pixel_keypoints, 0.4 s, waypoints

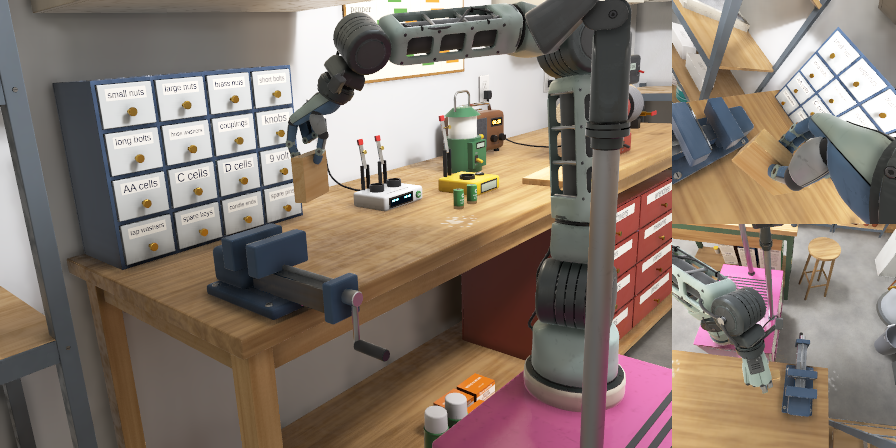R -47 -117 1077, 7 96 27, -92 -5 40, 18, tips 14 26 104, 19 57 105, 5 57 105, -8 35 47, -18 35 43. Camera 1297, -7 -96 -27

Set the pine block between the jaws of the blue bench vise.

R418320420430431421421429423t501522491i499487496m500489495r499501499l500500500
